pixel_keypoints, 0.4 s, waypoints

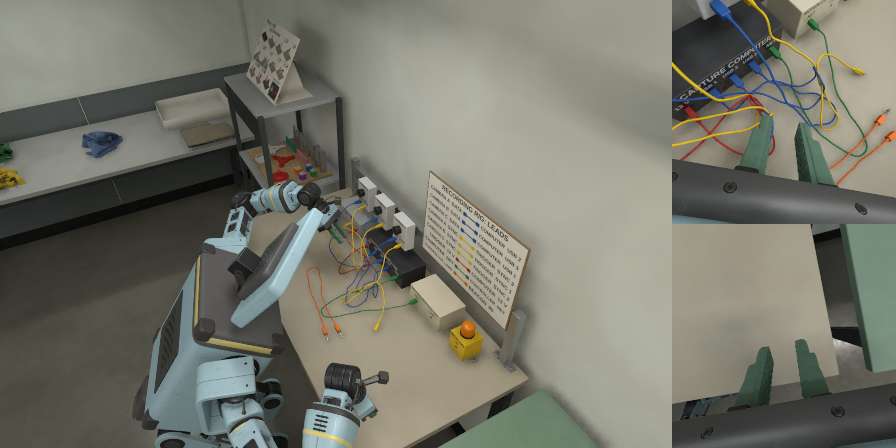R 89 501 1233, 35 62 70, 45 55 -71, 25. L 24 53 1715, 59 78 23, -48 56 -68, 25. Base. Camera 1310, -4 -78 -63

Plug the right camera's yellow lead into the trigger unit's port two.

L502495479510543471520536464 B500500500
